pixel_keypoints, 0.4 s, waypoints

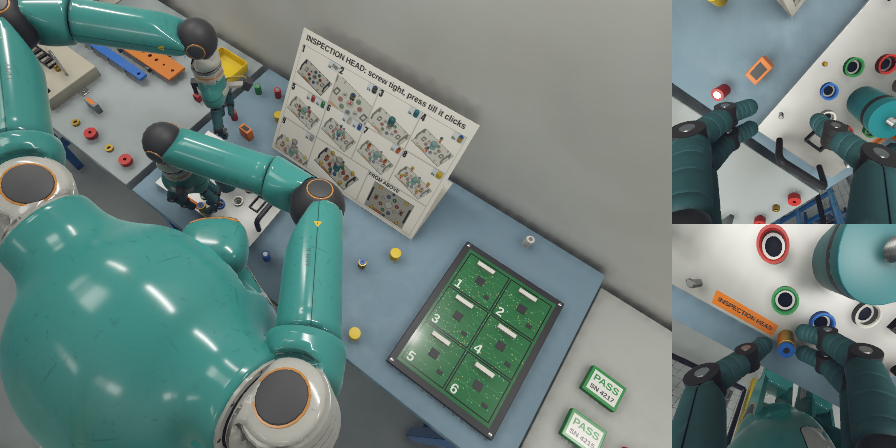R -308 -43 962, -2 43 90, 100 -1 2, 21, tips 0 -20 145, 12 19 146, -12 19 146. L -258 -237 989, -2 43 90, 5 90 -43, 49, tips 0 33 145, 12 -32 147, -12 -32 147. Base. Camera 897, 2 -43 -90

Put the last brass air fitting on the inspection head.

R348430498358479493370464504t500500500i500500501m500499500 L377291500388367499390329502t500499500i500500500m500500500
